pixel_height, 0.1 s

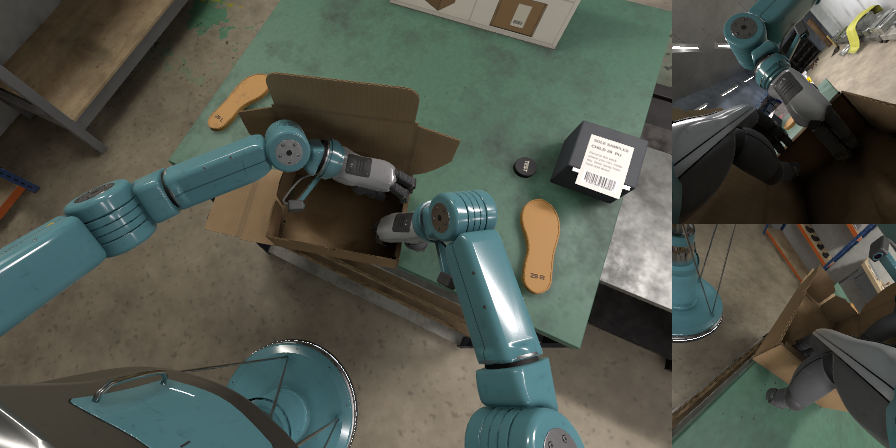R 77 682 193, 24 97 0, -91 22 34, 41, tips 15 23 124, 21 79 125, 4 80 126. L 51 621 271, 40 92 2, -90 38 19, 26, tips 15 -26 124, 22 -67 126, 4 -67 125. Base. Camera 707, -8 94 33, 100 8 0

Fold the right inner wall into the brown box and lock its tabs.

R403243024500500500504t500500500i501510500m500496500 L389198071501501505485t500500500i500511498m500501500 B500500500
